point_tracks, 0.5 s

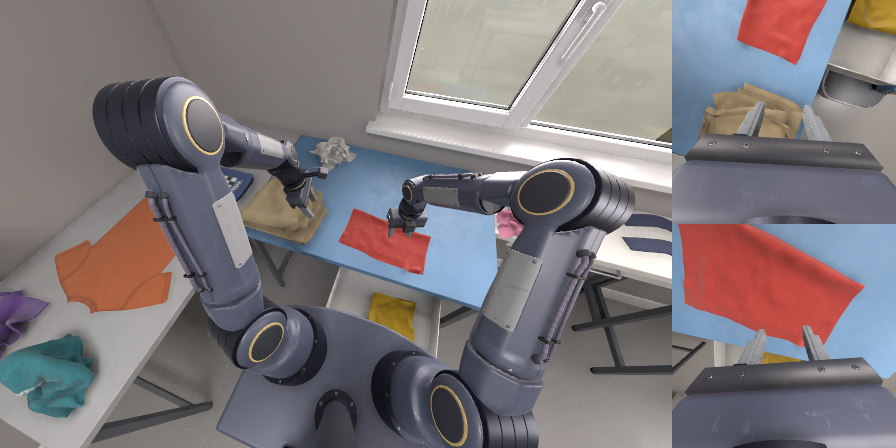R 219 34 775, 0 56 83, 100 -3 2, 52. L -80 -57 739, 26 49 83, -12 87 -48, 55. Base. Camera 1555, 0 -56 -83
0: (407.7, 212.1, 0.676)
1: (387.9, 233.2, 0.775)
2: (408.7, 232.6, 0.776)
10: (295.7, 182.3, 0.639)
11: (308.6, 215.4, 0.721)
12: (312.5, 196.4, 0.756)
base: (0.000, 0.000, 0.000)

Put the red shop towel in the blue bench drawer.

0: (401.4, 211.6, 0.703)
1: (382.9, 230.4, 0.805)
2: (403.3, 232.9, 0.799)
10: (295.7, 182.4, 0.639)
11: (308.7, 215.5, 0.721)
12: (312.6, 196.5, 0.757)
